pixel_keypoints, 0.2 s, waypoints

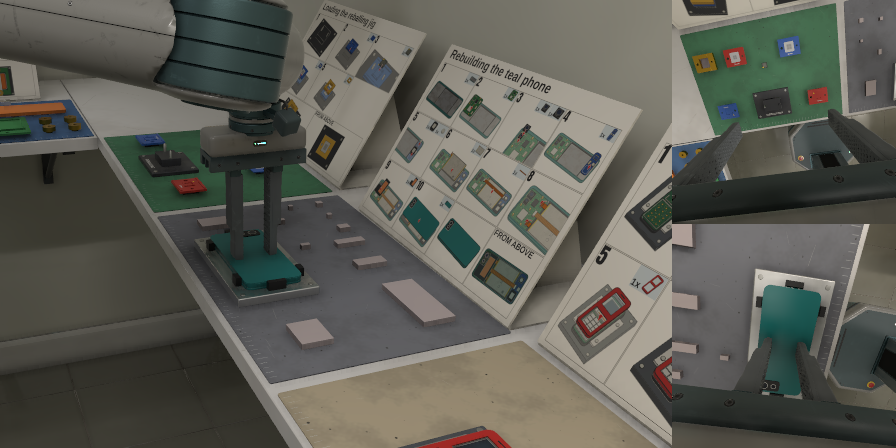R -111 30 1130, -4 92 38, -91 13 -40, 36. L -261 -326 1410, -4 93 38, 39 36 -85, 128. Base. Camera 1314, 4 -93 -38

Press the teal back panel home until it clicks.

R417412502 L344118500357221500336199500 B500500500
